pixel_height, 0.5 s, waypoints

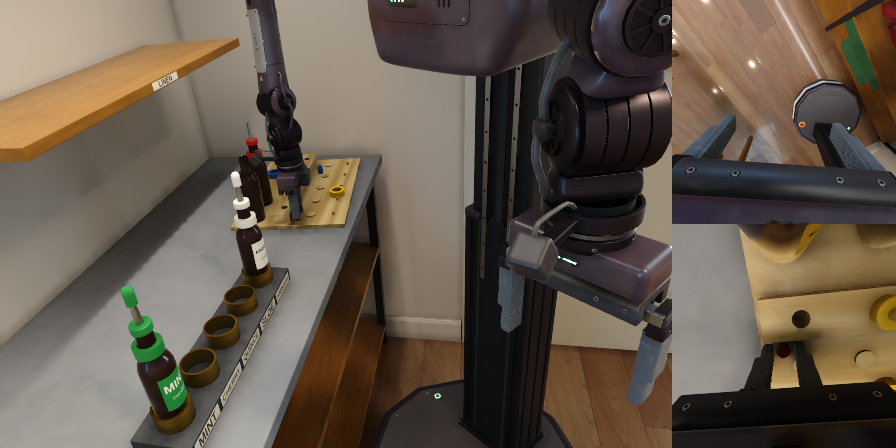R -167 601 1151, 0 100 0, 15 0 99, 24. L 170 340 339, 0 100 0, -61 0 79, 110. Base. Camera 637, -6 49 87, 99 11 0

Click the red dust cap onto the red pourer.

R297211034500500500476 L570347296 B500500500
